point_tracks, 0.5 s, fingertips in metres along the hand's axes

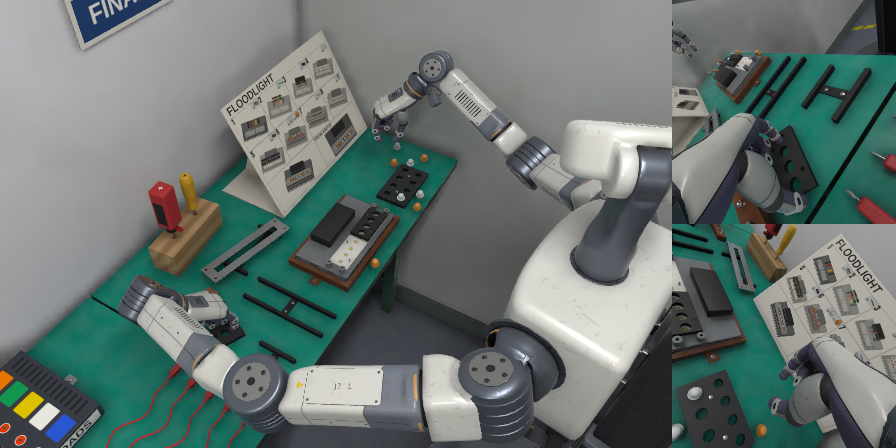R 133 -223 1495, 0 69 72, -100 5 -5, 14, tips 15 27 125, 15 67 125, 6 43 74, -10 40 66, -22 39 60. L -255 238 1231, 1 69 73, -83 41 -38, 50, tips 15 -1 125, 15 -87 125, 6 -44 66, -10 -41 59, -21 -40 54. Base. Camera 1068, 0 -69 -72
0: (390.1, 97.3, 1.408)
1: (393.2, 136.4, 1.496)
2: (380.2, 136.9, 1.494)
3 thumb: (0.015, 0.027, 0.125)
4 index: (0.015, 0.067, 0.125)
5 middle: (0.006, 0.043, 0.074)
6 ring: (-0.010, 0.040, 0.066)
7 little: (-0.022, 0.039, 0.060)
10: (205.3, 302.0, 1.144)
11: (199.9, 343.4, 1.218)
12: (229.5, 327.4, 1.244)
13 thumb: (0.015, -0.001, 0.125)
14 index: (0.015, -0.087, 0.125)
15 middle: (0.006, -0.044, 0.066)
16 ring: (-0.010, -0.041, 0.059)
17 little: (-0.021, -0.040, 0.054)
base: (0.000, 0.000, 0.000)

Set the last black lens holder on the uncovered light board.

0: (390.0, 97.3, 1.408)
1: (393.1, 136.4, 1.496)
2: (380.2, 136.9, 1.494)
7 little: (-0.021, 0.039, 0.059)
10: (225.7, 279.1, 1.140)
11: (222.8, 320.7, 1.216)
12: (244.8, 307.4, 1.239)
13 thumb: (0.015, -0.008, 0.124)
14 index: (0.015, -0.083, 0.125)
15 middle: (0.006, -0.044, 0.067)
16 ring: (-0.011, -0.041, 0.059)
